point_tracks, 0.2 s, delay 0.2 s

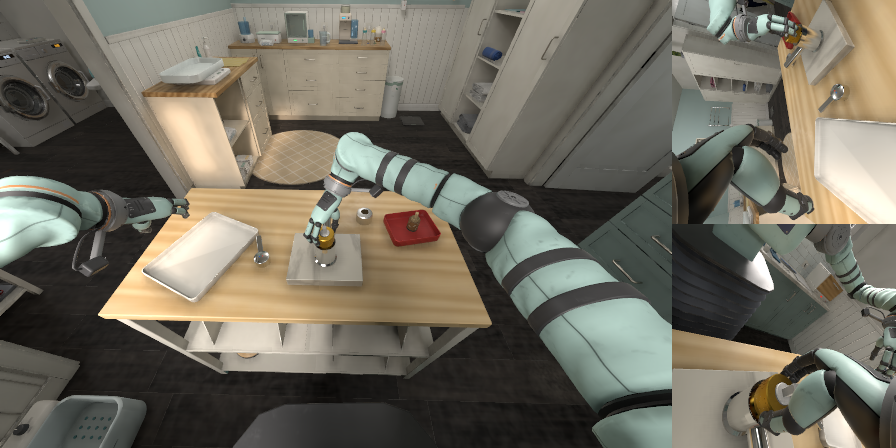R -28 28 554, -1 69 73, -73 49 -47, 42, tips 13 12 104, 18 66 105, 3 66 105. L -366 -6 482, -39 25 89, -74 48 -46, 59, tips 13 -4 104, 18 -75 106, 3 -75 105. Camera 1353, 0 -68 -73
0: (322.3, 197.0, 0.467)
1: (333.0, 228.1, 0.569)
2: (314.2, 241.0, 0.540)
3: (0.013, 0.012, 0.104)
4: (0.018, 0.066, 0.105)
5: (0.003, 0.066, 0.105)
10: (144.7, 201.4, 0.376)
11: (144.1, 229.2, 0.464)
12: (184.3, 211.7, 0.501)
13: (0.013, -0.004, 0.104)
14: (0.018, -0.075, 0.106)
15: (0.003, -0.075, 0.105)

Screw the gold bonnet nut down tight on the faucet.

0: (322.3, 197.3, 0.467)
1: (333.1, 232.2, 0.560)
2: (314.9, 236.5, 0.550)
3: (0.014, 0.024, 0.103)
4: (0.017, 0.057, 0.104)
5: (0.003, 0.061, 0.104)
10: (144.8, 201.4, 0.376)
11: (144.0, 229.2, 0.464)
12: (184.5, 211.6, 0.501)
14: (0.018, -0.076, 0.106)
